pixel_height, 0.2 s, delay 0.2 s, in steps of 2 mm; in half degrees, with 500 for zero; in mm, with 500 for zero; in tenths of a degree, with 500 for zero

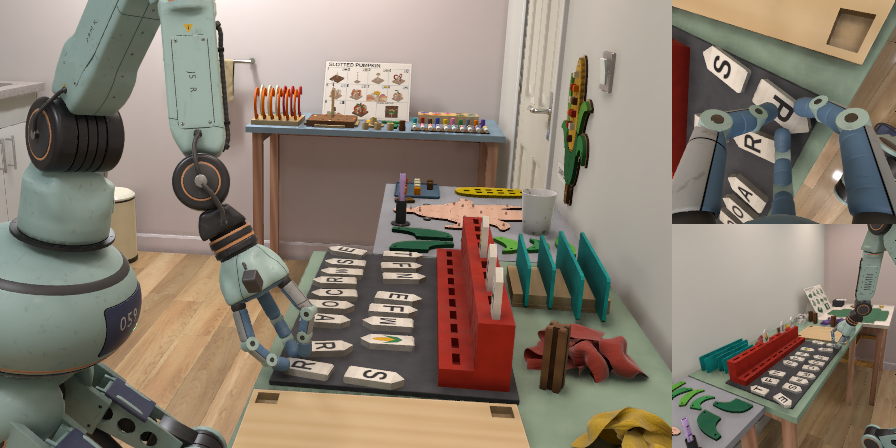R -47 434 907, 49 86 -18, -81 52 28, 23, tips 0 -16 145, 19 9 146, -20 10 146. Base. Camera 1204, 1 27 96, 100 -2 0

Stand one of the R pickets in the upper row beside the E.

R302331398506507496483t500502499i491497497m509497497 B500500500
